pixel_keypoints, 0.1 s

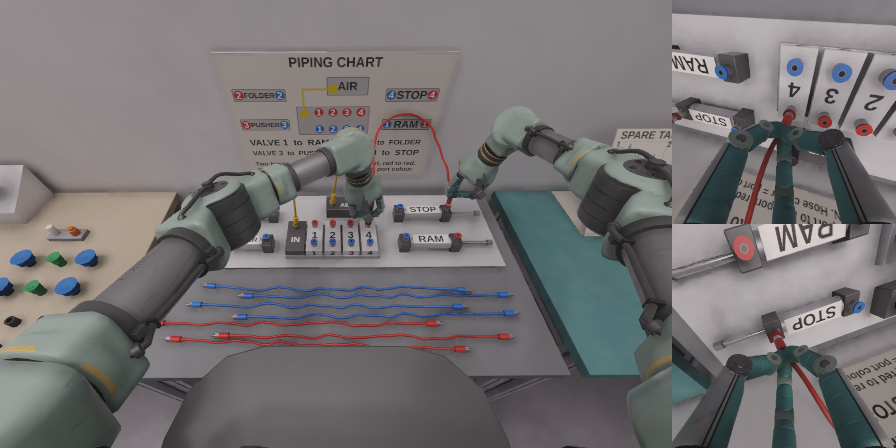R 330 -85 798, -19 48 86, -68 -70 23, 0, tips 0 -2 143, 6 4 148, -6 4 147. L 88 -31 765, 23 49 84, -78 61 -14, 0, tips 0 3 142, 7 -3 146, -6 -3 146. Base. Head 0 50. Camera 672, 0 -64 -77

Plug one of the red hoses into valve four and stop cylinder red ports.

R643412503625465496608443508t500520485i464478464m535479466 L523448518524495513535481518t500489494i474514481m525514481
